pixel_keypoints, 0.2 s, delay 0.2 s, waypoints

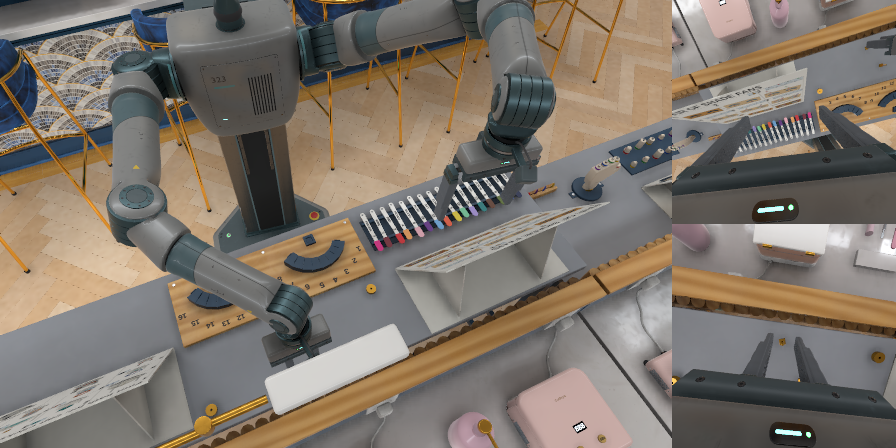R -68 323 993, 6 66 75, -92 34 -22, 40. L 263 -37 856, -1 53 85, -96 22 -15, 128. Base. Camera 1067, 1 -53 -85

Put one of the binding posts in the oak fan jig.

R463682519481709518457725518 L655409499600482500670457499 B500500500
